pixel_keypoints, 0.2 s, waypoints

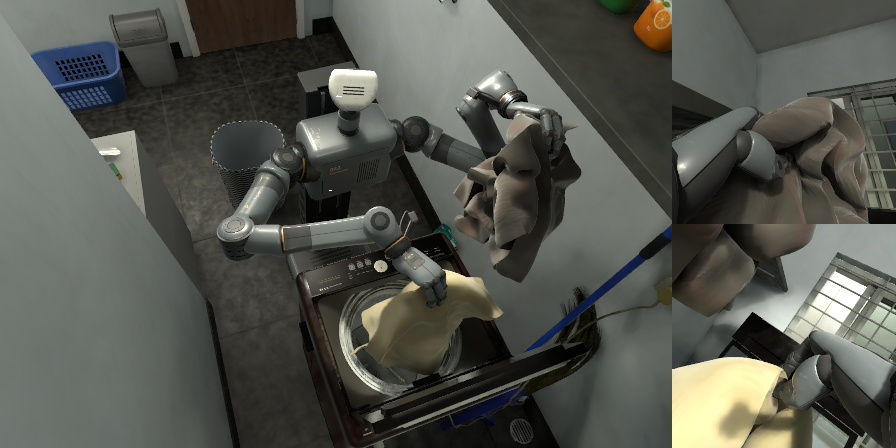R 239 169 945, 40 79 46, 48 25 -84, 0, tips 17 32 124, 24 49 125, 6 49 125, -13 46 119. L 413 -144 835, -5 99 -16, -55 11 83, 1, tips 19 -44 120, 25 -64 125, 6 -61 126, -13 -56 122. Base. Camera 2153, 5 -49 -87

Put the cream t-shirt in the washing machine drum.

R582563541591611549598620545t507545476i498474486m500485491r501497498 L696312500694395496701392503t504470483i498528487m500515493r501507497 B500500500
